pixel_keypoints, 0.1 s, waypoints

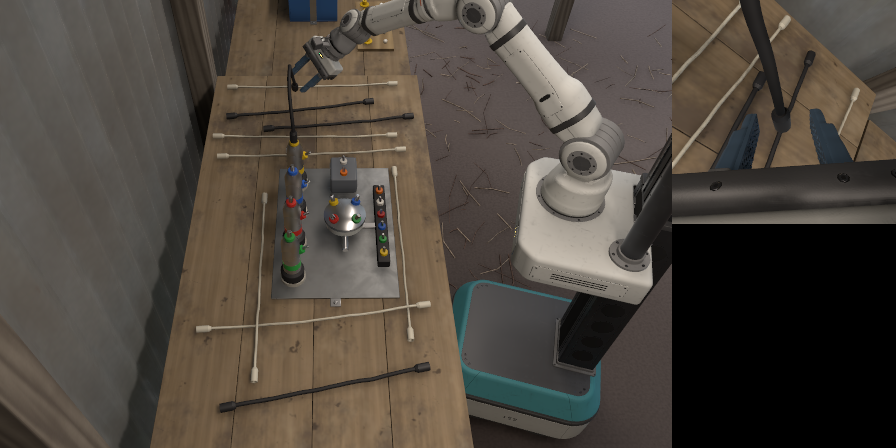R -101 -398 1682, -69 49 54, -52 -85 9, 47. Base. Camera 2057, 0 -63 -77

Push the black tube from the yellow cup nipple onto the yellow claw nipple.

R488251507466307507454277507 B500500500
